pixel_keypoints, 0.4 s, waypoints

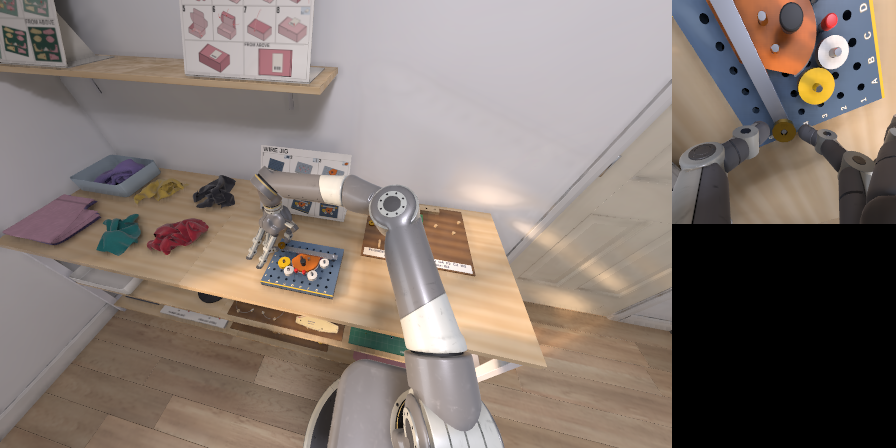R -213 74 875, -3 71 70, -63 53 -57, 35, tips 0 -30 176, 30 123 158, 0 28 179, -30 122 159. Base. Camera 757, 0 -69 -72

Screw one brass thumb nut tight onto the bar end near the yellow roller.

R439494500446521499444533500t500505500i500502499m500493499r500503498 B500500500
